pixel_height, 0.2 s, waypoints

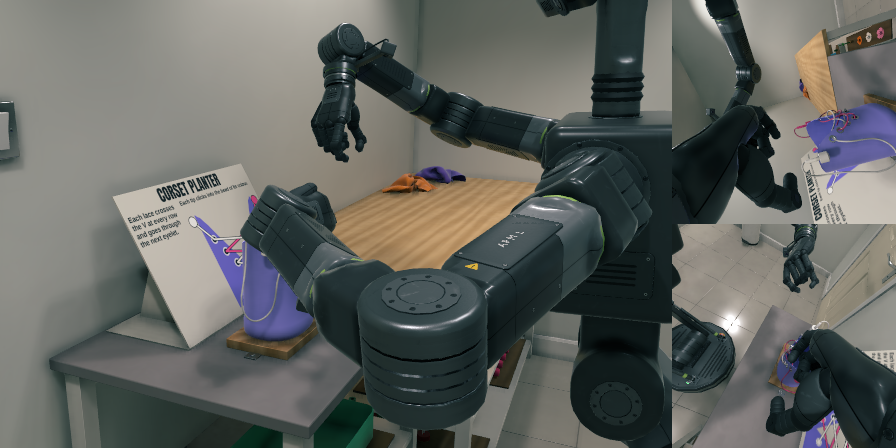R 34 175 1177, 29 96 7, -42 19 -89, 32, tips 16 15 108, 16 79 108, 6 43 74, -10 41 66, -22 39 60. L -72 250 926, -50 34 80, -81 14 -57, 32, tips 15 -14 108, 16 -79 109, 6 -44 74, -10 -40 66, -21 -39 59. Base. Camera 500, 0 25 97, 100 -1 0

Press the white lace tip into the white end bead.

done
